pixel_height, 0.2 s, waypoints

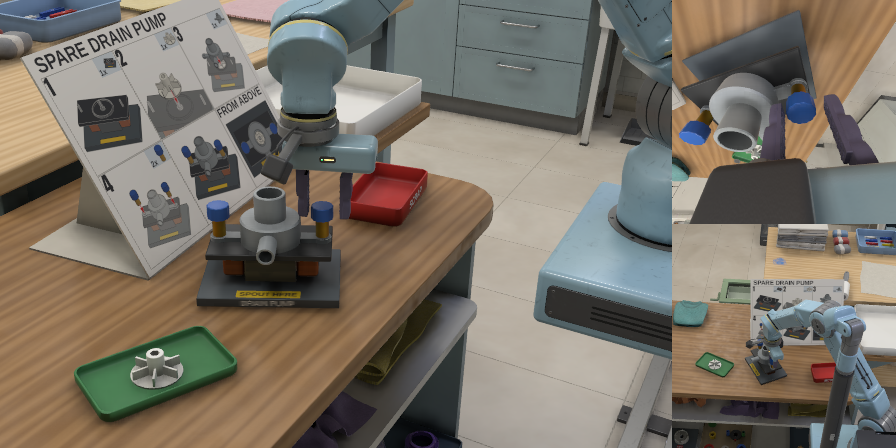R -30 440 904, -1 100 1, 99 1 -13, 37. Camera 547, 0 46 89, 100 -1 0

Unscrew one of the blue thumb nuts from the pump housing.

R311201106499554501500
